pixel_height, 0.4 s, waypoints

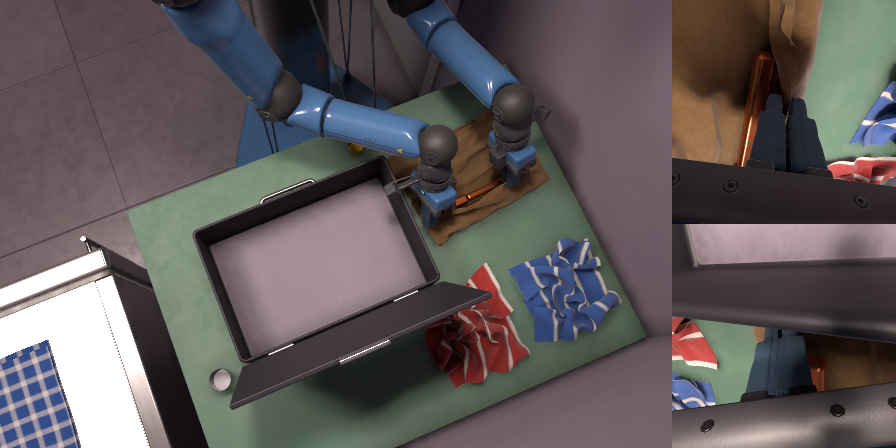R 201 1291 307, 6 91 -41, -47 39 79, 2. L 377 1287 398, 20 91 -35, 46 -41 -79, 7. Base. Camera 1339, 0 97 22, 100 0 0

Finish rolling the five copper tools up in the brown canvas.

R427217048496500498498 L507175048496500498499 B500500500
